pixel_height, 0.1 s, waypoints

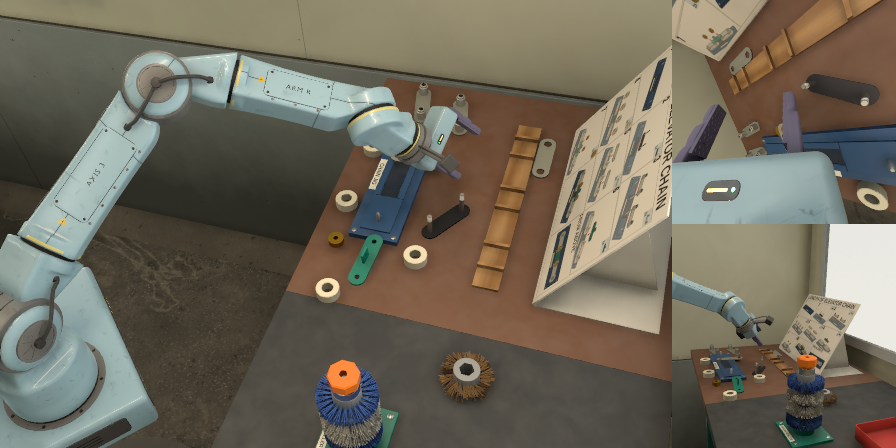R 105 950 931, 68 73 5, -46 48 -74, 72. Base. Camera 1056, -8 75 66, 99 10 0

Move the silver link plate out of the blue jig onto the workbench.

R443159101492491508500 B500500500
